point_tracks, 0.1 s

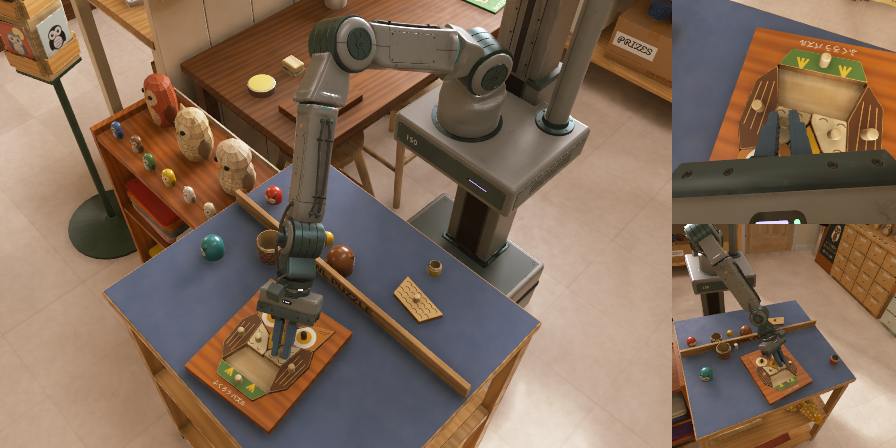R -103 238 1224, -19 95 25, -95 -24 20, 10. Camera 1144, 1 -63 -78
0: (291.4, 290.5, 1.194)
1: (287.8, 351.8, 1.221)
2: (272.7, 347.2, 1.227)

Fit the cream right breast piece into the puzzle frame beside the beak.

0: (291.4, 290.4, 1.194)
1: (291.6, 352.8, 1.220)
2: (269.0, 346.0, 1.228)
